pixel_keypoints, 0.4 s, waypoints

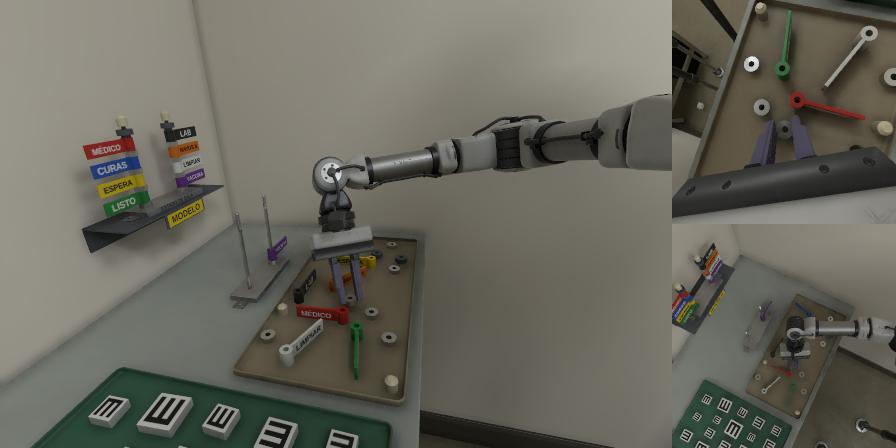R 26 131 598, 17 98 -8, -97 15 -21, 21. Camera 381, -5 -92 -38

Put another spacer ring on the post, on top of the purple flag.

R475414538480506528469506547
